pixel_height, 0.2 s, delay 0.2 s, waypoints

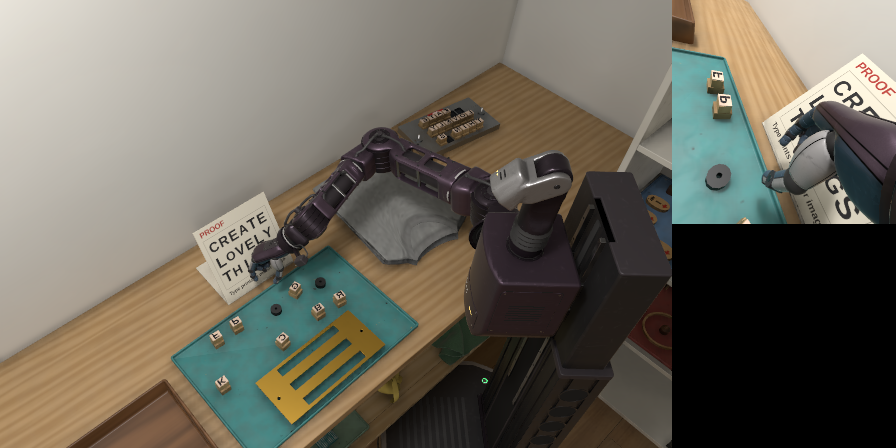R -159 1173 824, -6 98 -18, -99 -4 11, 21, tips 13 16 105, 13 63 105, 5 37 62, -8 33 55, -18 33 50. Base. Camera 1246, 0 76 65, 100 -1 0

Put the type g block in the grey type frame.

R283279063490549499501t500500500i500500500m500500499l500500500 B500500500
